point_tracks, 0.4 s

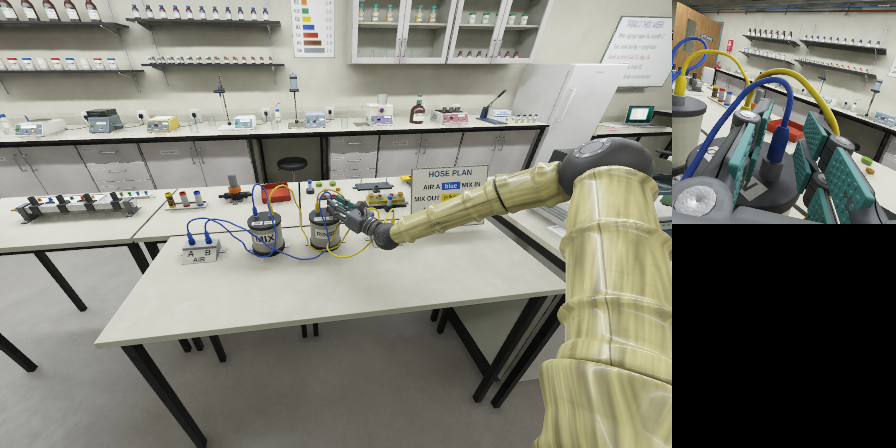R -3 -69 916, -71 -47 53, 70 -37 61, 32. Base. Head -20 32. Camera 600, 0 -85 -53
0: (359.5, 219.1, 0.853)
1: (329.1, 206.2, 0.900)
2: (339.2, 201.6, 0.932)
base: (0.000, 0.000, 0.000)
head: (-0.356, 0.559)

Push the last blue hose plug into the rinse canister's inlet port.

0: (371.0, 225.5, 0.823)
1: (338.9, 211.8, 0.870)
2: (349.0, 206.8, 0.902)
head: (-0.355, 0.560)
